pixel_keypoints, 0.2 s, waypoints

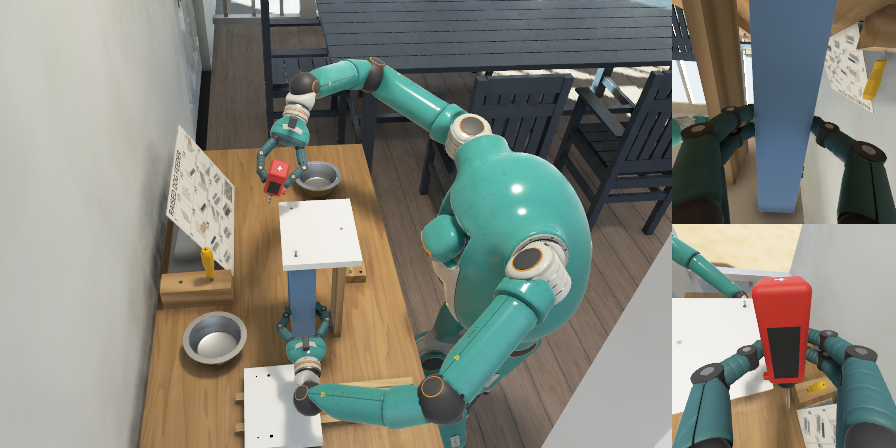R -135 -104 1312, -26 94 -21, -95 -29 -13, 35, tips 0 -25 144, 12 27 146, -12 27 146. L -81 213 1395, -11 -69 72, -99 6 -9, 53, tips 0 34 145, 12 -35 146, -12 -36 146. Base. Camera 1283, 4 -73 -68

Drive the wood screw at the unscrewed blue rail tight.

R457360469453433454435427456t500537480i500468487m500468487 L470691501454630501478627500t500460484i500532490m500534488 B500500500
